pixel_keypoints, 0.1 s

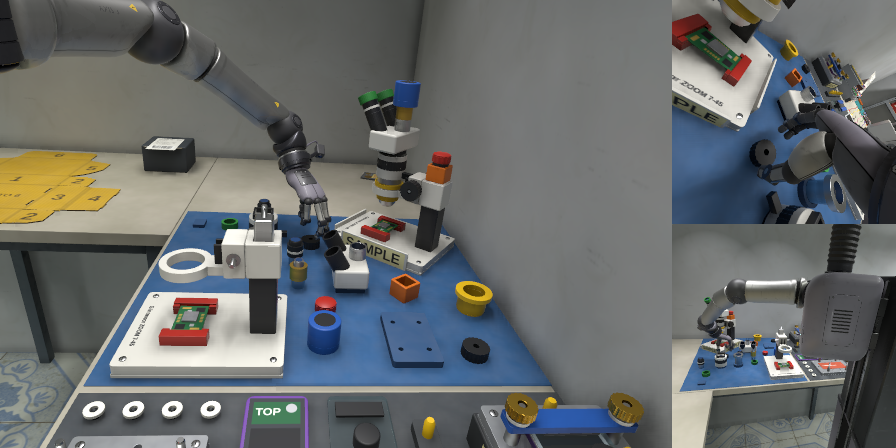R -48 5 872, -7 91 41, 56 38 -74, 52, tips 13 7 105, 20 72 105, 5 72 105, -8 34 56. Base. Camera 413, 7 -91 -42

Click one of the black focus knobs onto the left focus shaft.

R477425505465500507485523502t500500500i500500500m500500500r500500500 B500500500
